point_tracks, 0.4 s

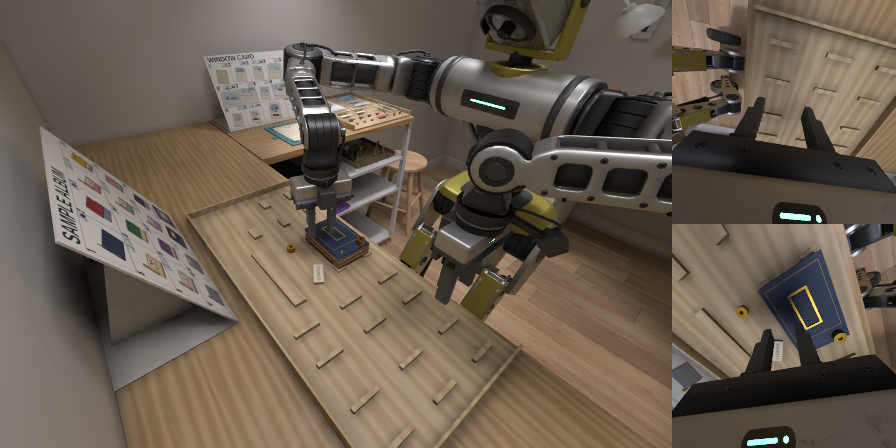R -31 10 655, -2 80 59, 94 -19 29, 30. L 184 95 478, -2 80 59, -79 35 -51, 50. Base. Camera 472, 2 -80 -59
0: (319.9, 177.3, 0.584)
1: (309.2, 230.1, 0.648)
2: (331.4, 225.6, 0.662)
10: (477.2, 222.2, 0.407)
11: (440.3, 295.4, 0.460)
12: (467.3, 274.8, 0.496)
base: (0.000, 0.000, 0.000)

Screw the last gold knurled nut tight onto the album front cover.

0: (308.3, 178.2, 0.586)
1: (303.7, 234.7, 0.639)
2: (316.3, 222.5, 0.675)
10: (477.2, 222.0, 0.406)
11: (440.3, 295.3, 0.460)
12: (467.3, 274.7, 0.495)
